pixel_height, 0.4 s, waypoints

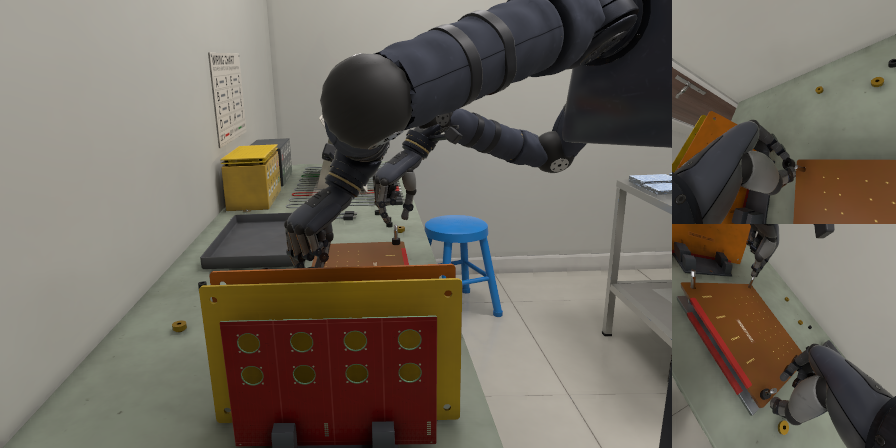R 110 321 1107, 0 100 0, -94 1 -35, 15, tips 15 26 125, 15 68 126, 7 44 74, -10 40 66, -21 39 60. L -56 325 836, 1 100 0, 89 -1 45, 3, tips 16 -35 124, 16 -61 126, 6 -45 63, -10 -43 56, -22 -41 51. Base. Camera 448, -1 29 96, 100 5 0

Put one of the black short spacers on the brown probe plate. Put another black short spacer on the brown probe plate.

R395214126500500500501t500501500i500500500m500500500r500500500l500500500 L311272113500500500497t502483494i503516495m500500500r500500500l501501500 B500500500
